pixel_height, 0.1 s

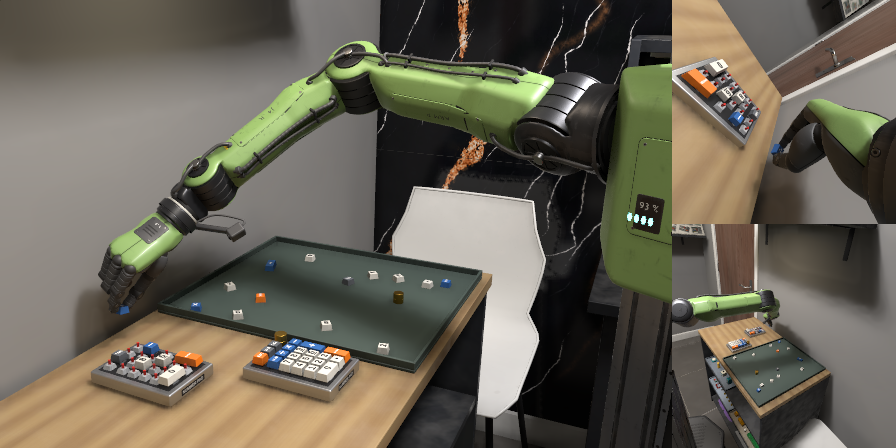R -316 423 926, -45 89 7, -46 -17 -87, 4, tips 17 33 125, 16 59 126, 6 44 69, -10 41 61. Base. Camera 500, 0 31 95, 100 -1 0

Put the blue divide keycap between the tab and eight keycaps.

R120305070500500500497t501505499i501496499m500500500r500500500 B500500500
